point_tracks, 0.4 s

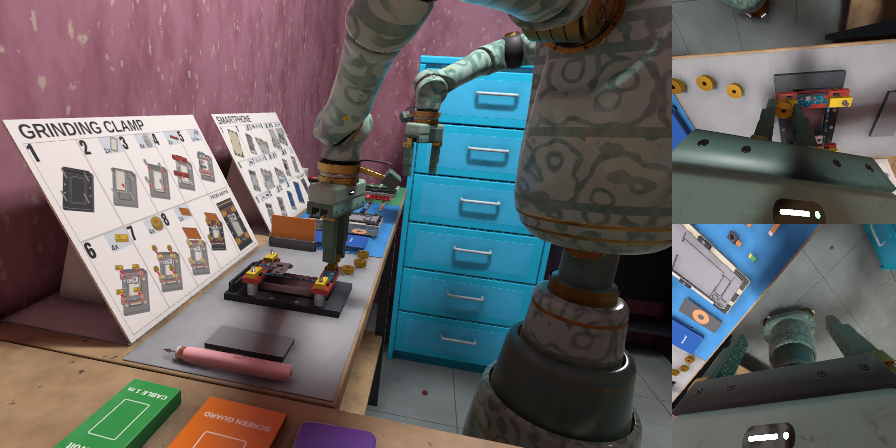R 224 -144 1171, -7 96 27, 70 -15 70, 110. L -3 48 733, -6 96 27, -49 21 -85, 22. Base. Camera 310, 7 -96 -27
0: (424.8, 122.8, 1.139)
1: (404.9, 170.4, 1.126)
2: (432.7, 167.5, 1.216)
10: (337.9, 180.7, 0.700)
11: (326.8, 255.2, 0.715)
12: (339.3, 248.6, 0.751)
base: (0.000, 0.000, 0.000)

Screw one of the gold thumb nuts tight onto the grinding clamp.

0: (424.8, 122.8, 1.139)
1: (404.9, 170.4, 1.125)
2: (432.7, 167.5, 1.216)
10: (337.6, 180.4, 0.700)
11: (324.0, 255.9, 0.708)
12: (340.5, 247.4, 0.755)
